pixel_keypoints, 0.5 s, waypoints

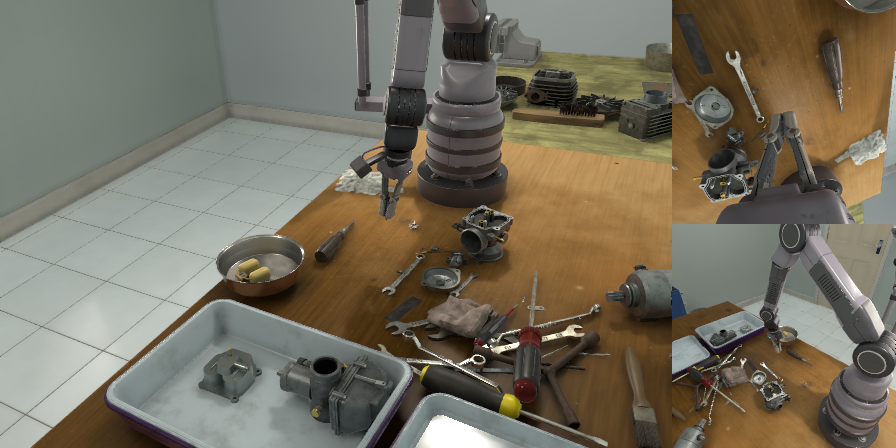R 91 -28 1050, -8 78 63, -83 -40 39, 0. Camera 628, -5 -87 -50

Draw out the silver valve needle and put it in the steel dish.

R456405505471493502465489503
